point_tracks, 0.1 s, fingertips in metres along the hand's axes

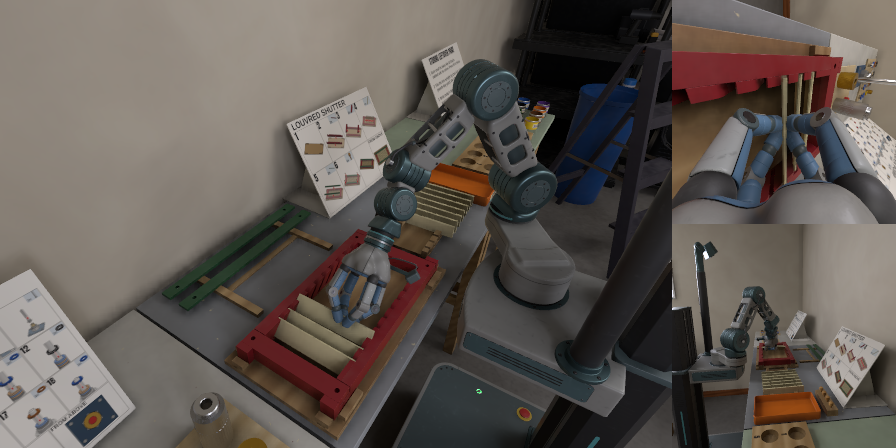R 20 195 825, -41 91 -7, -86 -41 -31, 7, tips 0 -12 156, 14 0 156, 0 14 155, -12 0 156. Base. Camera 696, 1 -81 -59
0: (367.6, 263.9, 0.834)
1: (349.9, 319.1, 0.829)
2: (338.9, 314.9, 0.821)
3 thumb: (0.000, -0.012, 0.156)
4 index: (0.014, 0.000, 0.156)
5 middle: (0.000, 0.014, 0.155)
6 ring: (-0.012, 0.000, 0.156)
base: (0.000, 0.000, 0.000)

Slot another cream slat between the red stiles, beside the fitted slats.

0: (366.7, 266.5, 0.833)
1: (347.6, 321.2, 0.828)
2: (339.4, 318.0, 0.822)
3 thumb: (0.000, 0.008, 0.143)
4 index: (-0.020, 0.000, 0.131)
5 middle: (0.002, -0.018, 0.131)
6 ring: (0.020, 0.000, 0.132)
base: (0.000, 0.000, -0.001)
